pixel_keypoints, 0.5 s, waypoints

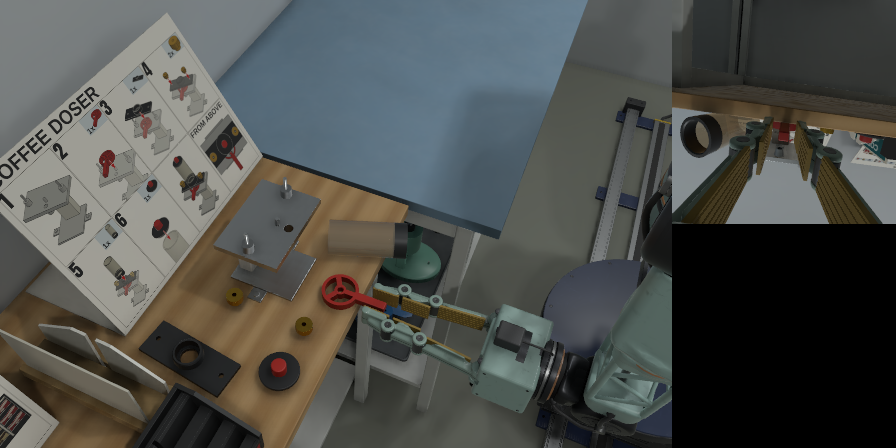R 71 128 966, -91 -32 27, -42 69 -58, 33. Camera 1629, 0 -64 -77

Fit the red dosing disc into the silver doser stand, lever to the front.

R619666501547616491542630510
